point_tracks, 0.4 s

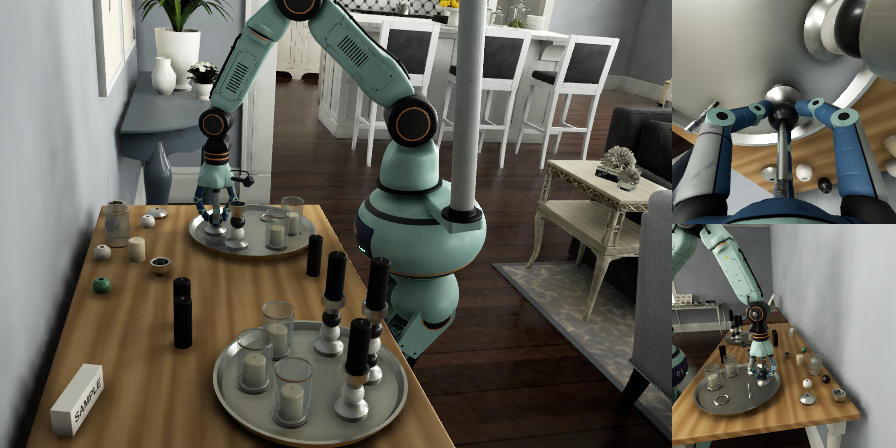R -308 -17 1514, -9 92 39, -74 20 -64, 29, tips 0 -22 146, 20 11 146, -19 12 146. Base. Camera 650, 9 -92 -39
0: (215.2, 172.0, 1.467)
1: (223.0, 214.7, 1.530)
2: (206.2, 218.4, 1.499)
3: (0.000, -0.022, 0.146)
4: (0.020, 0.011, 0.146)
5: (-0.019, 0.012, 0.146)
base: (0.000, 0.000, 0.000)

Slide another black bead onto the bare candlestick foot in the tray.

0: (215.2, 171.9, 1.467)
1: (224.7, 214.3, 1.533)
2: (204.6, 218.7, 1.496)
3: (0.000, -0.029, 0.147)
4: (0.026, 0.015, 0.147)
5: (-0.025, 0.015, 0.146)
